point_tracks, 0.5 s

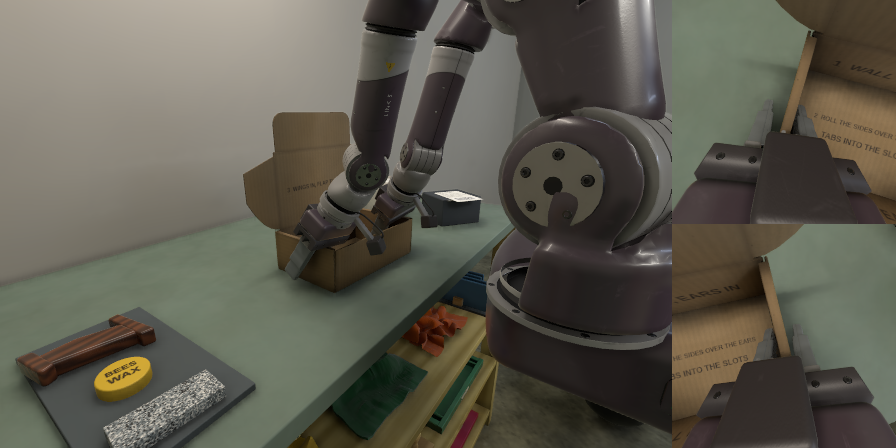R 106 20 793, -23 66 71, 73 -37 58, 26. L -63 80 621, -48 76 44, 59 -9 80, 32. Base. Camera 285, -2 -96 -30
0: (399.5, 194.9, 0.708)
1: (373.9, 235.6, 0.780)
2: (386.8, 228.0, 0.807)
10: (332.0, 216.4, 0.567)
11: (309.7, 264.0, 0.641)
12: (290.6, 269.5, 0.600)
base: (0.000, 0.000, 0.000)

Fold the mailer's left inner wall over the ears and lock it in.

0: (399.7, 193.3, 0.710)
1: (370.4, 235.5, 0.777)
2: (391.1, 223.8, 0.817)
10: (332.2, 214.4, 0.565)
11: (311.7, 260.6, 0.647)
12: (285.1, 267.5, 0.590)
